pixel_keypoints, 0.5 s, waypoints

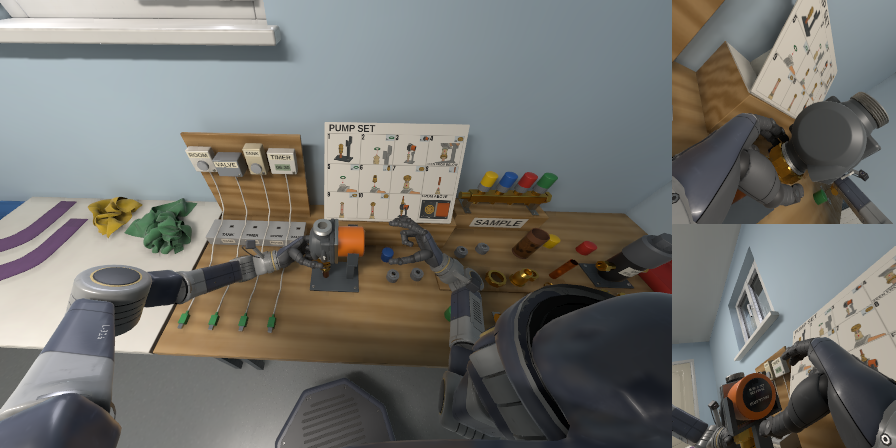R 159 51 610, -100 -2 1, 2 -100 -7, 89, tips 15 -5 124, 24 99 125, 6 98 126, -10 40 66, -21 39 59. L -36 91 664, 94 25 -22, -33 71 -62, 60, tips 15 -9 124, 24 -84 125, 6 -84 125, -10 -40 66, -21 -39 60. Base. Head -14 49. Camera 694, 0 -66 -75

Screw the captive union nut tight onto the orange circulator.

R601527500556553500557499501t500500500i500500500m500500500r500500500l500500500 L450530497483557509490533491t500495500i500505500m500505500r500500500l500500500 B500500500
